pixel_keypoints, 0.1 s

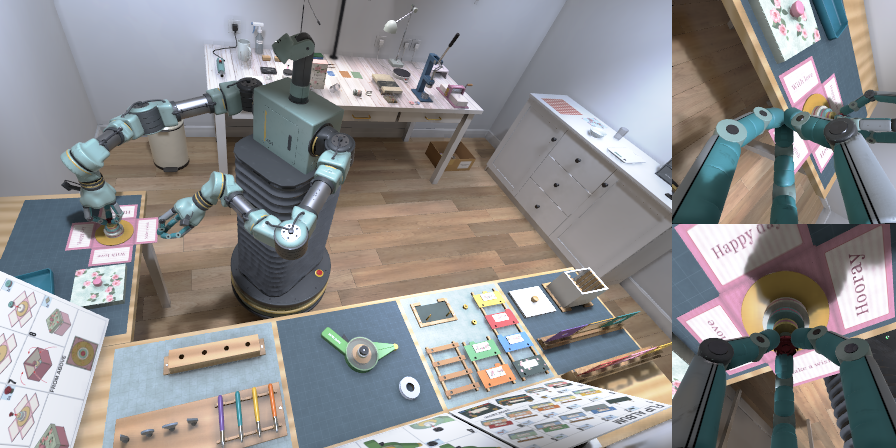R -731 -16 1089, -19 66 72, 61 -50 62, 14, tips 0 -13 146, 14 8 146, -14 8 146. L -534 25 1050, -80 59 14, -42 -37 -83, 0, tips 0 7 147, 6 -4 147, -7 -4 147. Base. Camera 987, 19 -66 -72

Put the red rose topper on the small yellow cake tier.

R261451501271493505277489497t500509495i489495494m512494494 L357476500324508496332513504t500495498i494503496m505503497 B500500500
